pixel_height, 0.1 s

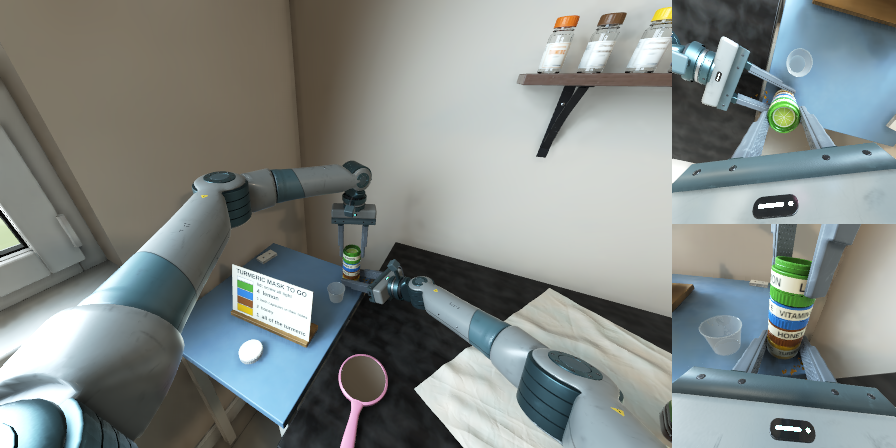R 53 598 654, -71 34 62, 66 0 76, 57. L 52 492 655, 0 100 0, -100 0 6, 56. Base. Camera 615, 0 51 86, 100 0 0

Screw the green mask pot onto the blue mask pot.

R350276017500500500490 L351252121500565500490 B500500500
